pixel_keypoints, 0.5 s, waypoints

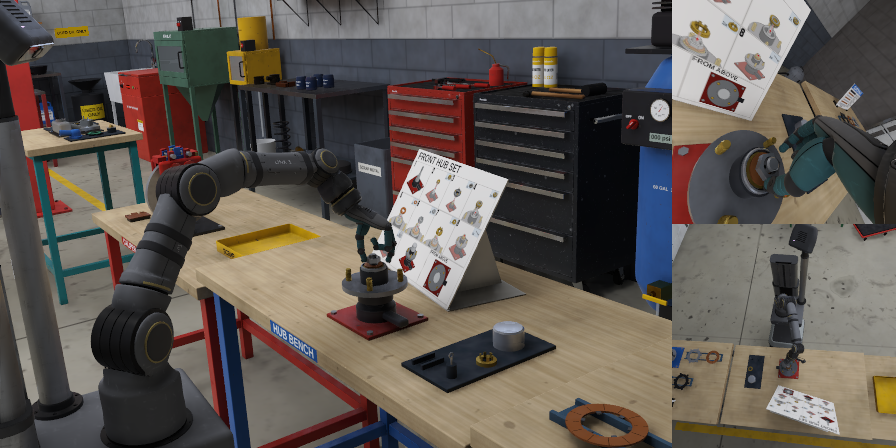R 84 67 1542, 7 96 28, 95 2 -32, 24, tips 9 13 104, 13 62 105, 5 37 62. Base. Camera 639, -7 -96 -28

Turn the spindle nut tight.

R528460511522545510540545512t506504500i500501500m500500499 B500500500
